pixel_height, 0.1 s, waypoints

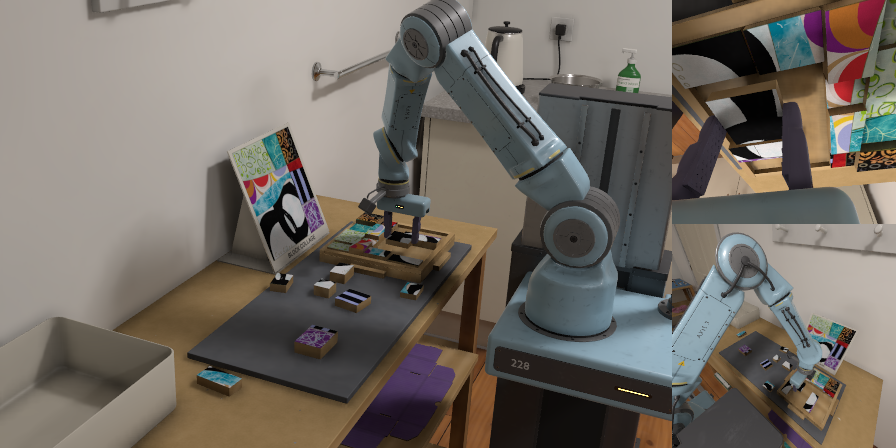R 134 676 1641, 0 100 0, -90 0 43, 49. Camera 757, 1 37 93, 100 -3 0

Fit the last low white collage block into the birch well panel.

R390233075500500500490
